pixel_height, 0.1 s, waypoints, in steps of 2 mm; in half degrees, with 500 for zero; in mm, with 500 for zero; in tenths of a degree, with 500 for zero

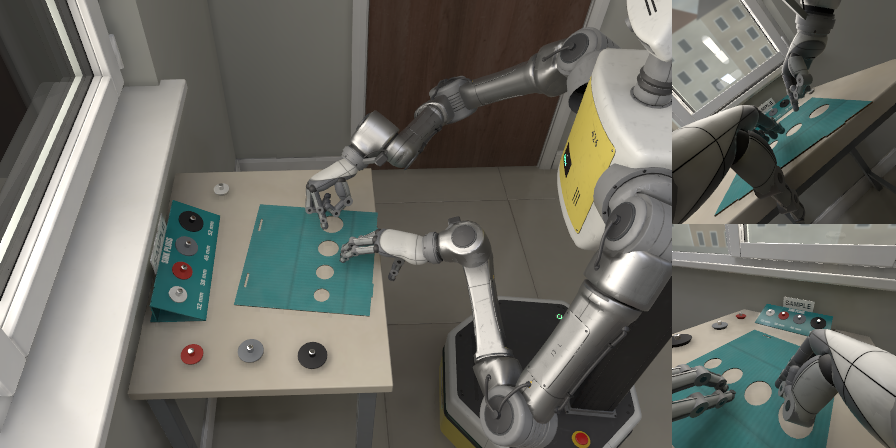R -33 997 888, -5 85 -52, -98 -13 -12, 0, tips 23 48 87, 19 51 134, 7 47 80, -11 43 72. L 67 1033 807, -49 87 9, 85 50 -16, 104, tips 9 10 133, 25 -112 135, 6 -113 135, -11 -113 131. Base. Camera 1838, -1 75 66, 100 1 0

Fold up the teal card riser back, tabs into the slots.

R324222421500500501500t500501501i500502501m500500499r500500501 L370261400500500501500t500500500i500500500m500500500 B500499500
